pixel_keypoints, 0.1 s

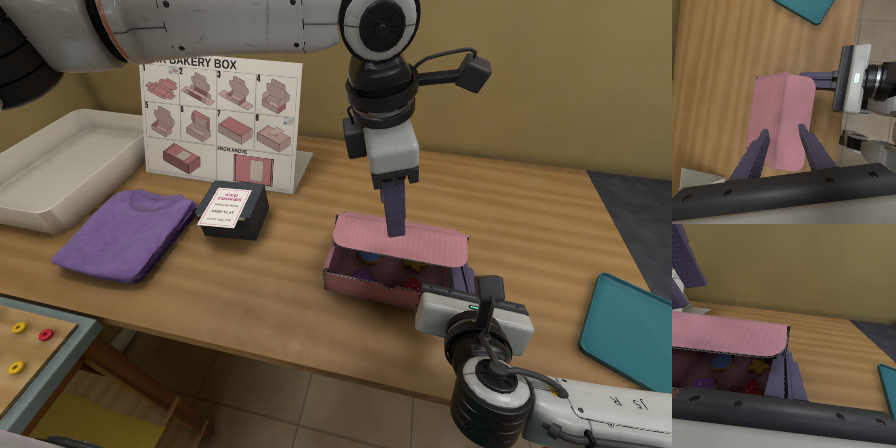R 203 64 525, 23 -40 89, 97 20 -16, 2. L 82 -19 455, 19 60 78, 5 79 -62, 54. Base. Head 13 46. Camera 1374, 0 -69 -72

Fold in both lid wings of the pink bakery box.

R629623500614553499624557501 L590370524579509494577453511 B500500500 E500500
